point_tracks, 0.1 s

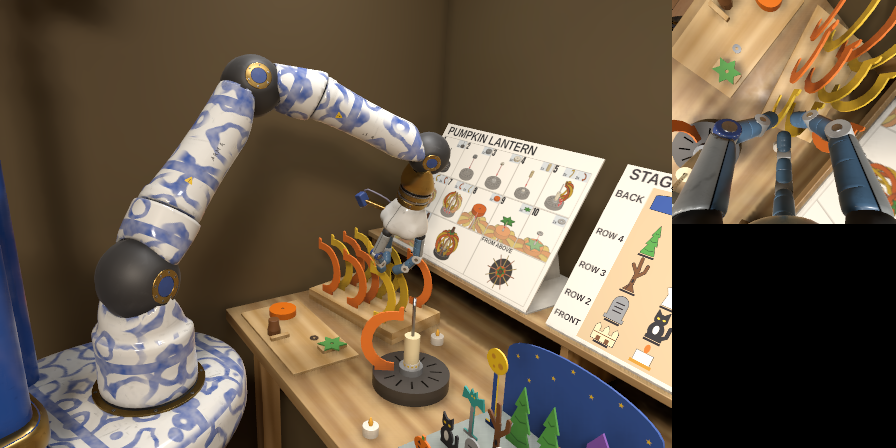R 104 79 1168, -23 80 56, 77 -21 61, 18, tips 0 -17 147, 14 9 147, -15 9 147. Base. Camera 616, 1 -95 -33
0: (405.6, 214.1, 1.101)
1: (380.9, 265.4, 1.156)
2: (394.5, 260.7, 1.179)
3: (0.000, -0.017, 0.147)
4: (0.014, 0.009, 0.147)
5: (-0.015, 0.009, 0.147)
base: (0.000, 0.000, 0.000)

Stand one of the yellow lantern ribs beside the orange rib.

0: (405.4, 215.6, 1.102)
1: (380.8, 266.8, 1.158)
2: (394.3, 262.1, 1.181)
3: (0.000, -0.016, 0.147)
4: (0.014, 0.008, 0.147)
5: (-0.014, 0.008, 0.147)
